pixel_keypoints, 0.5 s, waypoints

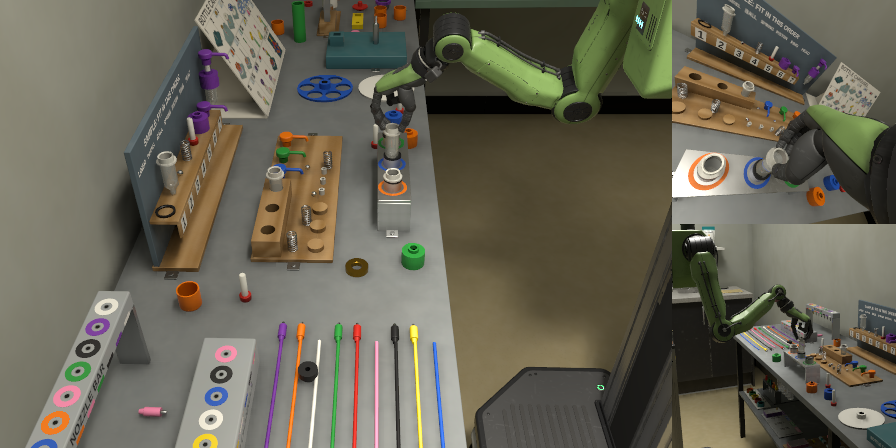R 116 -203 1353, 3 78 62, -89 -27 38, 21, tips 15 28 124, 24 65 125, 6 63 125, -10 43 55. Base. Camera 857, -3 -78 -62

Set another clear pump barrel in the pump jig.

R556299521561379522549376518t502516495i499492497m500494498r500499501 B500500500
